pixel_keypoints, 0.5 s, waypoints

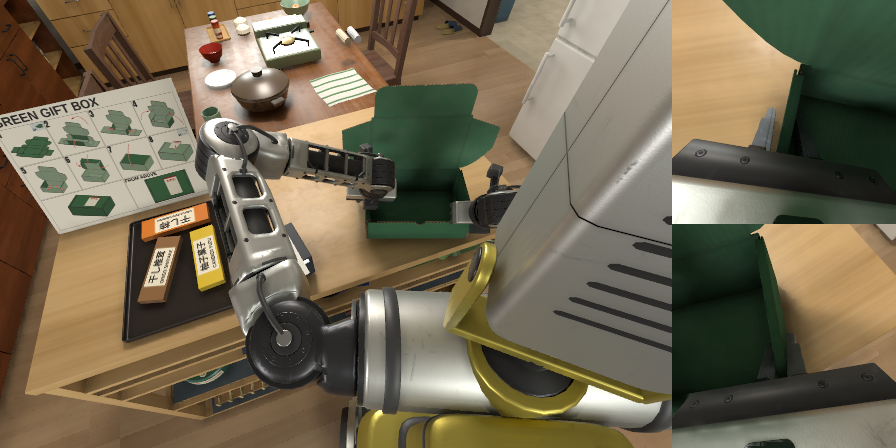R 313 -22 768, 6 2 100, 100 -1 -6, 9. L 78 -67 826, -4 13 99, 100 5 3, 24. Base. Camera 662, -5 -58 -81

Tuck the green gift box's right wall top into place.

R646481500622484499631484500 L532444486536455487523456491 B499500500
